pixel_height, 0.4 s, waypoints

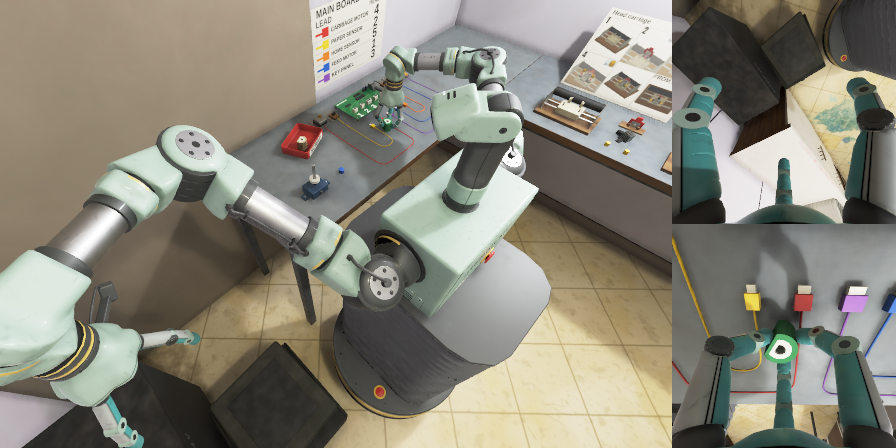R 198 758 1029, 0 100 0, 96 0 27, 30, tips 0 -23 146, 20 11 146, -20 11 146. L -295 509 82, 0 100 0, 73 0 68, 142, tips 0 82 147, 71 -41 147, -71 -41 147. Base. Camera 787, -1 81 58, 100 1 0

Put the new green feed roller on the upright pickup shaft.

R388113066500500500485t500508497i492495497m509495497 L141376279500500500500 B501501500
